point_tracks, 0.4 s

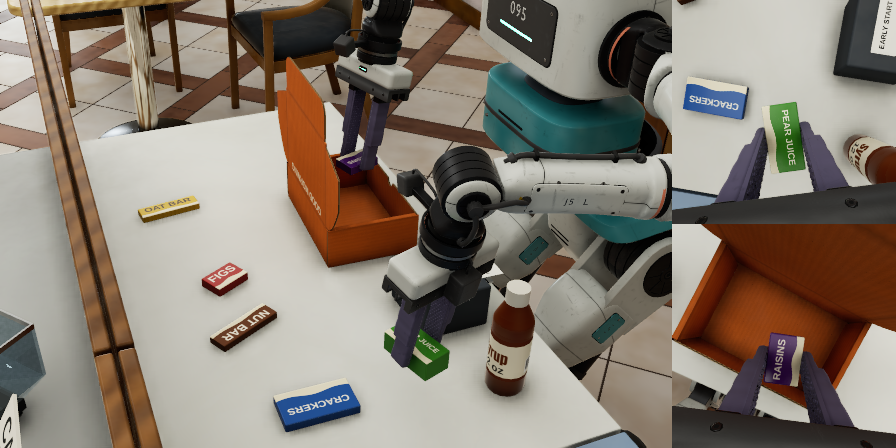R 36 -112 1381, -16 89 43, -62 -43 65, 40. L 98 148 1014, -13 73 67, 78 -34 52, 39. Base. Camera 770, 0 -84 -55
0: (369.9, 86.3, 1.330)
1: (368.4, 162.4, 1.362)
2: (345.4, 148.7, 1.401)
10: (436.7, 277.1, 0.933)
11: (433.2, 334.7, 1.029)
12: (397.8, 354.8, 0.998)
base: (0.000, 0.000, 0.000)

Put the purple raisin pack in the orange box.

0: (375.0, 110.6, 1.268)
1: (365.7, 188.7, 1.302)
2: (351.8, 172.3, 1.346)
10: (437.1, 276.9, 0.933)
11: (432.5, 335.0, 1.028)
12: (398.9, 354.0, 0.999)
